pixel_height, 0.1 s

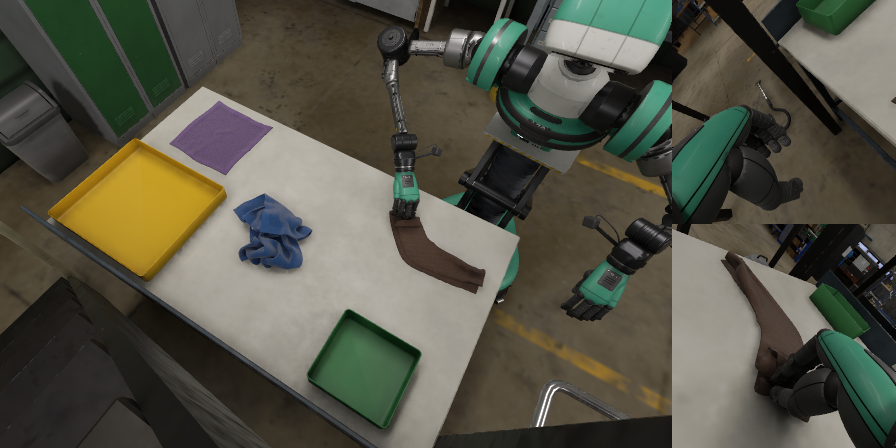R 241 1024 637, 2 97 -25, 8 -25 -96, 0, tips 16 38 125, 22 52 126, 4 50 125, -13 47 122, -28 49 110. L 590 894 312, 0 100 2, 62 -2 78, 41, tips 15 -19 124, 21 -75 125, 4 -74 125, -13 -75 122, -28 -77 109. Base. Camera 1044, 1 86 50, 100 -1 0

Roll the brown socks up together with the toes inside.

R408212028516500501500t501517494i498488496m500496498r500500500l500500500 L571298150500500500499t500500500i500500500m500500500r500500500l500500500 B500500500
